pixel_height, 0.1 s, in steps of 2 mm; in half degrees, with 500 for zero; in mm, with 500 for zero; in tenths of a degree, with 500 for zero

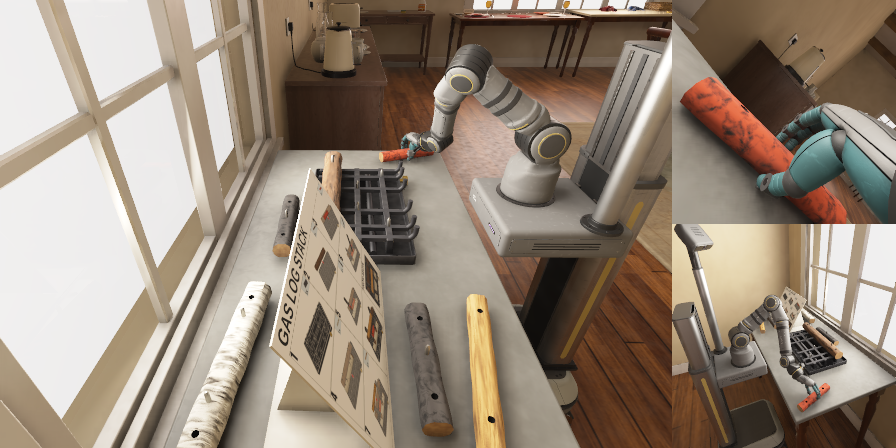R 252 568 1306, -14 88 45, -26 -48 84, 41, tips 13 12 104, 18 65 106, 3 66 105. Base. Camera 1373, 0 56 83, 100 1 0

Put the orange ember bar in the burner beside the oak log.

R406152402500500500510t500493500i500503500m500503500 B500500500
